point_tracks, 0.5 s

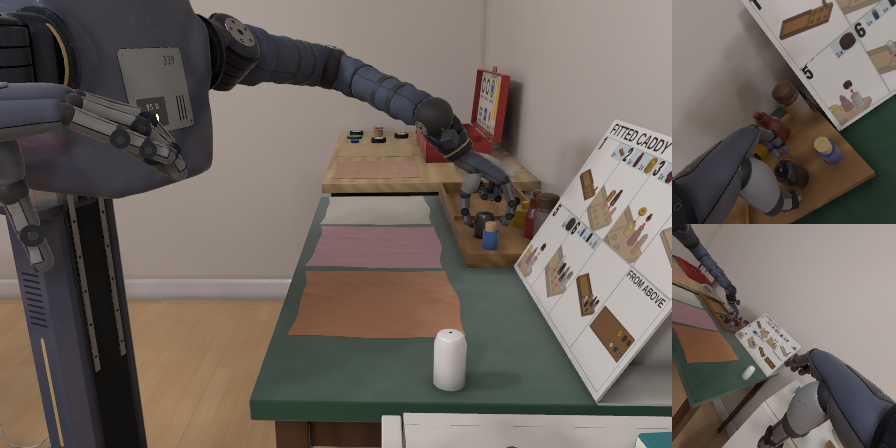R -179 -12 461, 46 75 48, 74 -62 26, 96, tips 15 -12 123, 21 106 124, 4 106 125, -13 107 122, -28 104 102. L 291 -11 1155, 2 96 29, -100 0 7, 53, tips 15 -13 124, 24 -81 125, 6 -81 125, -10 -41 65, -21 -39 59. Base. Camera 1150, -3 -96 -29
0: (-10.3, 72.4, 0.403)
1: (39.0, 254.6, 0.446)
2: (165.0, 162.5, 0.476)
3: (0.015, -0.012, 0.123)
4: (0.021, 0.106, 0.124)
5: (0.004, 0.106, 0.125)
6: (-0.013, 0.107, 0.122)
7: (-0.028, 0.104, 0.102)
10: (488.6, 156.0, 1.120)
11: (466.3, 217.3, 1.158)
12: (504.5, 217.1, 1.153)
13: (0.015, -0.013, 0.124)
14: (0.024, -0.081, 0.125)
15: (0.006, -0.081, 0.125)
16: (-0.010, -0.041, 0.065)
17: (-0.021, -0.039, 0.059)
base: (0.000, 0.000, 0.000)

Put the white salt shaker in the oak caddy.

10: (488.6, 145.3, 1.115)
11: (466.2, 207.2, 1.153)
12: (504.6, 206.9, 1.148)
14: (0.024, -0.080, 0.125)
16: (-0.010, -0.040, 0.066)
